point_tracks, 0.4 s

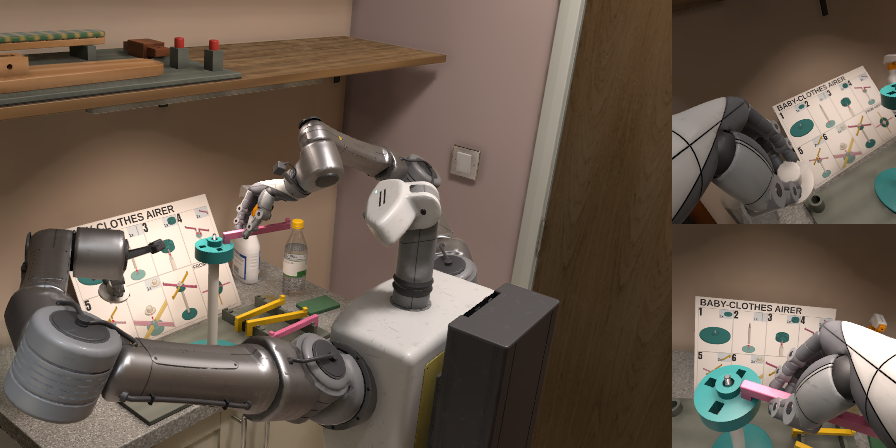R -195 13 1626, -49 87 10, -53 -38 76, 6, tips 17 39 134, 25 61 136, 6 61 135, -11 47 60. L -397 105 1368, 1 66 75, 54 63 -56, 19, tips 15 -31 134, 26 -66 135, 7 -67 135, -11 -46 60. Base. Camera 922, 8 -93 -36
0: (270.6, 179.9, 1.614)
1: (246.3, 231.5, 1.616)
2: (241.0, 226.7, 1.636)
3: (0.017, 0.039, 0.134)
4: (0.025, 0.061, 0.136)
5: (0.006, 0.061, 0.135)
6: (-0.011, 0.047, 0.060)
10: (97.3, 238.5, 1.278)
11: (117.7, 289.1, 1.357)
12: (109.5, 274.4, 1.379)
13: (0.015, -0.031, 0.134)
14: (0.026, -0.066, 0.135)
15: (0.007, -0.067, 0.135)
16: (-0.011, -0.046, 0.060)
base: (0.000, 0.000, 0.000)

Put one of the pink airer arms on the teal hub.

0: (271.9, 184.0, 1.618)
1: (246.3, 234.5, 1.621)
2: (242.2, 230.8, 1.636)
3: (0.015, 0.058, 0.127)
4: (0.024, 0.050, 0.132)
5: (0.006, 0.052, 0.131)
10: (97.4, 238.3, 1.279)
11: (116.2, 286.2, 1.362)
12: (111.1, 277.0, 1.375)
13: (0.015, -0.051, 0.128)
14: (0.024, -0.056, 0.132)
15: (0.006, -0.059, 0.132)
